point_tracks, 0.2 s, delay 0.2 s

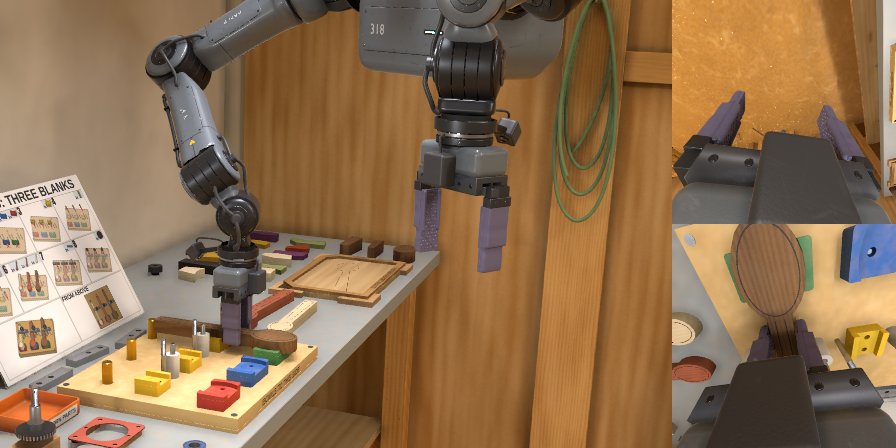R -168 186 1641, -3 98 21, -32 19 -93, 31. L 138 30 1106, -4 98 22, -59 -20 78, 94. Base. Camera 1456, 4 -98 -22
0: (236.9, 264.2, 1.615)
1: (242.3, 328.2, 1.664)
2: (229.6, 337.2, 1.617)
10: (463.0, 145.1, 1.080)
11: (423.1, 239.0, 1.151)
12: (491.6, 260.7, 1.061)
base: (0.000, 0.000, 0.000)

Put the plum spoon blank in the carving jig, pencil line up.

0: (236.8, 251.8, 1.611)
1: (243.4, 315.6, 1.664)
2: (228.0, 325.8, 1.608)
